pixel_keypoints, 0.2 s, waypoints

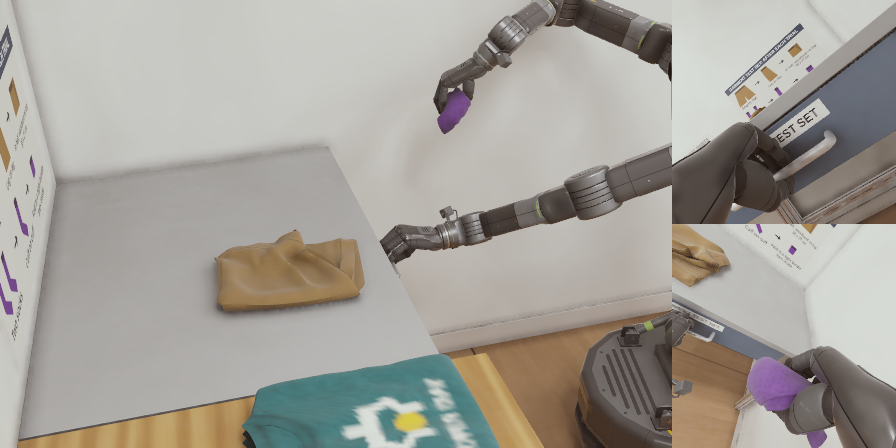R 282 -265 2001, -6 86 50, -100 -6 -1, 5, tips 21 42 122, 30 61 126, 5 61 126, -13 57 122, -28 57 109. L 110 85 1916, -68 70 22, 70 53 48, 2, tips 16 -41 122, 21 -56 124, 4 -59 124, -13 -58 122, -28 -60 110. Base. Camera 1746, -5 -86 -50

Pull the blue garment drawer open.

R621264500619335500612334500t501538476i489477490m500486494r500498499l500500500 L582498499549555499544551500t504471484i499516493m500509496r500502500l500501500 B499500500
